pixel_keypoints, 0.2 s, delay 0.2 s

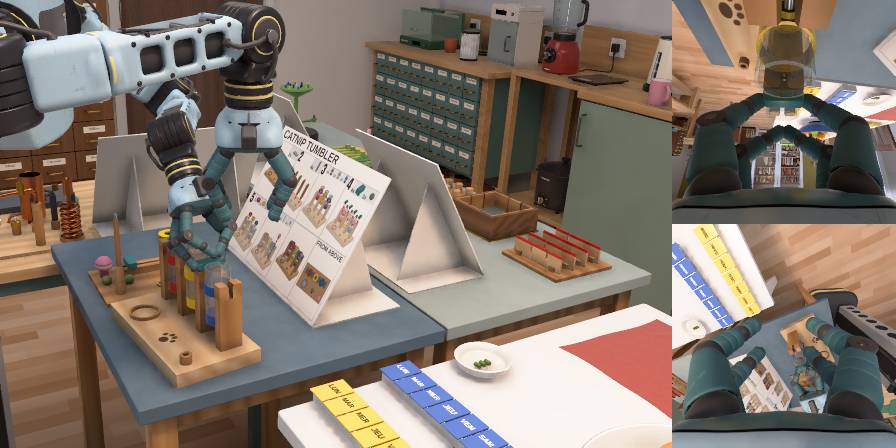R -112 -22 965, -3 93 37, -99 1 -12, 45, tips 18 -31 131, 19 30 131, -19 31 131, -19 -30 131. L -203 53 1218, 34 92 -18, 79 -17 59, 33, tips 19 23 130, 19 -25 131, -19 -5 125, -19 5 125. Base. Camera 661, 4 -93 -36

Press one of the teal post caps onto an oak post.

R413337500439472500386473500t500499501i500500500m500500500r500500500 L354454503386551500365558507t500468485i499549467m500526480r500474480 B500500500
